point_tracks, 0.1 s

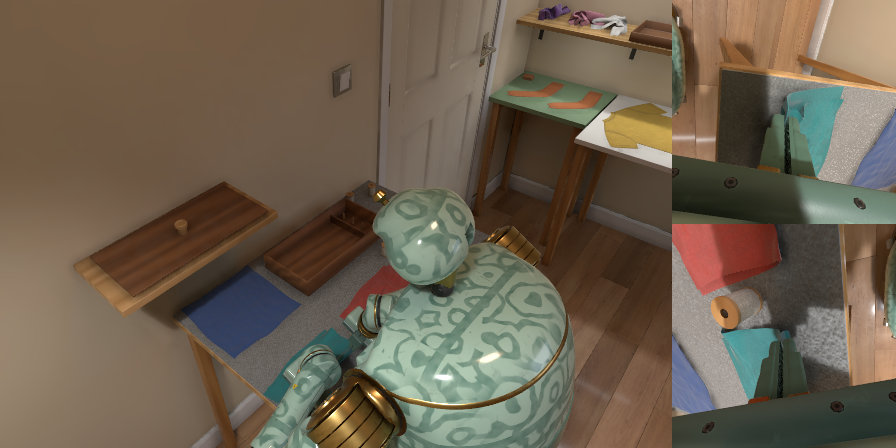R 49 314 1315, -27 55 79, 70 68 -24, 2. L -88 410 1198, -26 56 79, -70 -67 25, 2. Base. Camera 1106, -3 -78 -63
0: (368.4, 325.6, 1.220)
1: (350.8, 340.5, 1.317)
2: (356.7, 346.6, 1.312)
10: (309.1, 380.0, 1.103)
11: (294.8, 392.2, 1.201)
12: (301.2, 399.4, 1.195)
base: (0.000, 0.000, 0.000)

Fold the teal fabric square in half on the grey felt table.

0: (374.3, 332.1, 1.216)
1: (354.9, 345.1, 1.314)
2: (360.6, 351.3, 1.310)
10: (315.4, 387.4, 1.100)
11: (298.8, 396.9, 1.198)
12: (305.8, 405.0, 1.193)
